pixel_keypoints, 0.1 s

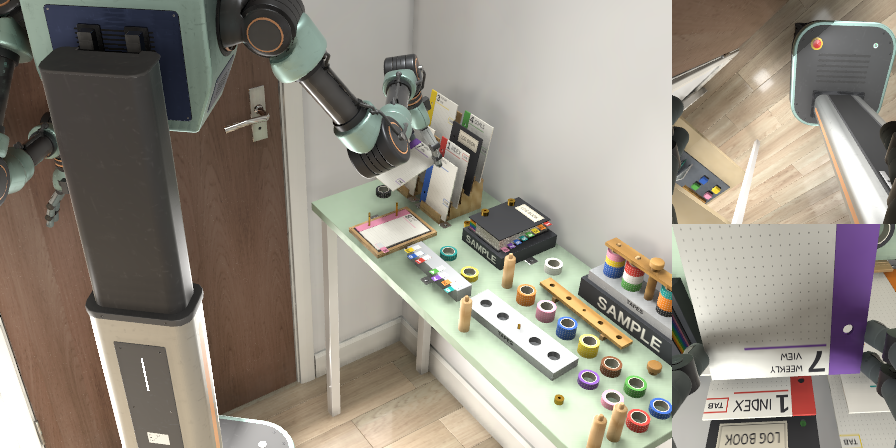R 207 -177 1992, 26 68 69, -52 -50 69, 100, tips 0 -59 146, 12 58 147, -12 58 147. L -561 -4 1851, 1 81 58, 98 11 -16, 126, tips 0 75 145, 12 -74 147, -12 -74 147. Base. Camera 1206, -2 -81 -58

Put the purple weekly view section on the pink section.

R576366502591443501566413496t500513501i500489501m500489501 L238427500 B500500500
